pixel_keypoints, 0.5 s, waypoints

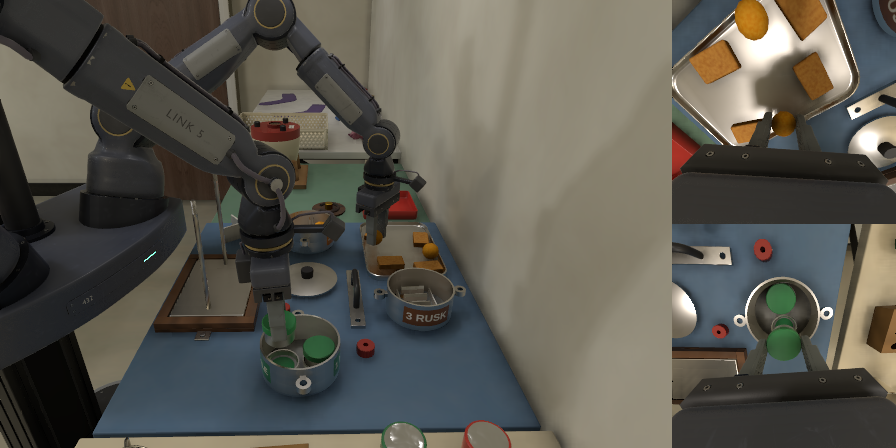R -83 137 618, 4 89 46, 13 45 -88, 48. L 92 26 970, 0 89 45, -59 36 -72, 33. Base. Camera 502, 1 -89 -45

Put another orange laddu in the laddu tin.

R433566527443648517443689532 L506392495498474500512464492 B500500500
